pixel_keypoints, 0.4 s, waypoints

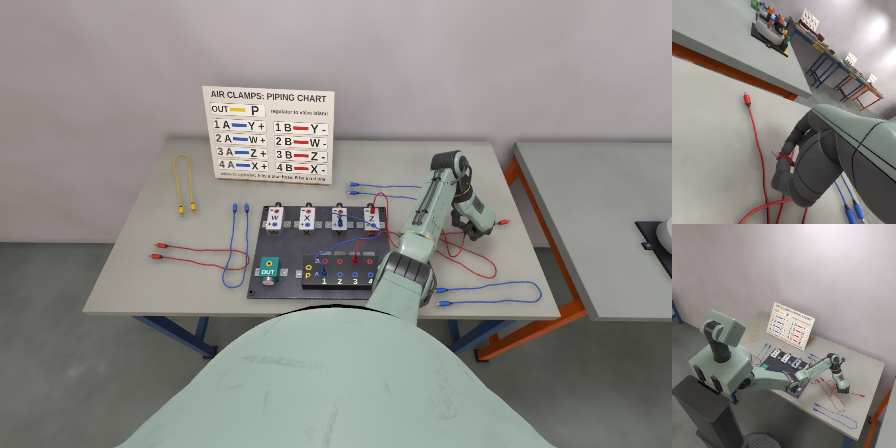R 396 23 914, 0 56 83, 86 42 -28, 0, tips 23 42 129, 24 68 131, 8 54 76, -14 52 67. Base. Head 0 56. Camera 811, 0 -56 -83

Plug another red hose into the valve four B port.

R643477546624509541630513541t502511494i502490494m500500500r500500500 B500500500
